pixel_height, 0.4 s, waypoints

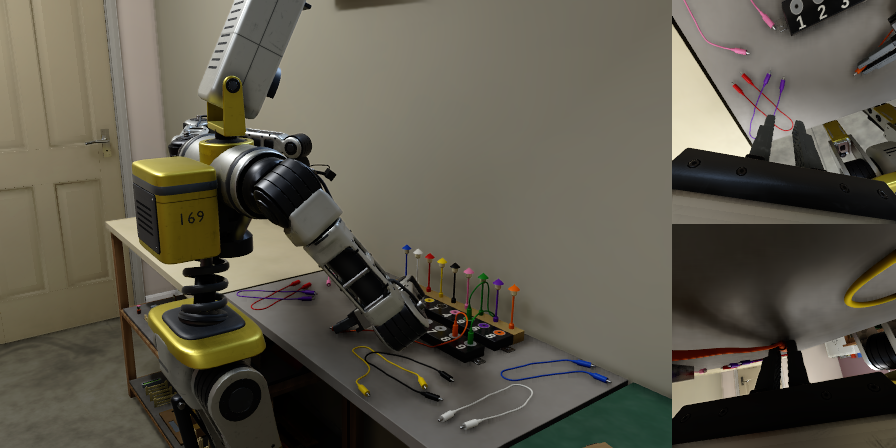R 6 628 1342, -72 58 39, -48 0 -88, 10. L -99 428 1531, 0 100 0, -2 0 -100, 25. Base. Camera 643, 0 27 96, 100 1 0

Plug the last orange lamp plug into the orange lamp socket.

R374286123486475467490 L298225215500500500500 B500500500
